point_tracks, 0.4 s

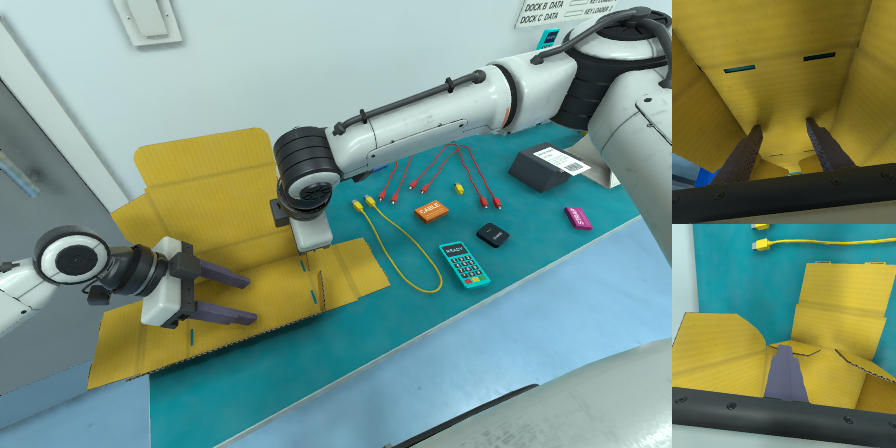R -70 21 533, -15 33 93, 31 91 -27, 0. L -171 142 516, 55 41 73, -35 -67 65, 68. Base. Head -20 46. Camera 489, 0 -70 -72
0: (301.4, 211.2, 0.421)
1: (297.6, 229.3, 0.536)
2: (300.5, 238.8, 0.530)
10: (182.7, 282.4, 0.429)
11: (240.5, 279.7, 0.544)
12: (247.0, 320.0, 0.487)
base: (0.000, 0.000, 0.000)
head: (-0.350, 0.804)

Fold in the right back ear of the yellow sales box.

0: (308.3, 233.4, 0.418)
1: (302.7, 245.9, 0.533)
2: (305.7, 255.8, 0.528)
10: (186.5, 286.5, 0.436)
11: (242.4, 283.7, 0.552)
12: (248.9, 324.0, 0.494)
